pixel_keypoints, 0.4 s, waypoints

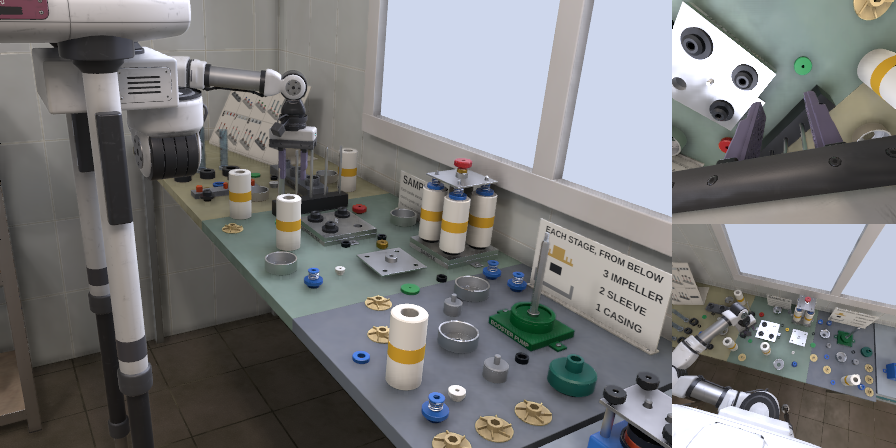R -109 -126 1543, -3 93 37, -99 -8 13, 41. Base. Camera 588, 4 -93 -36

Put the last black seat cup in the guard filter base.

R405327532418395536395395525 B500500500
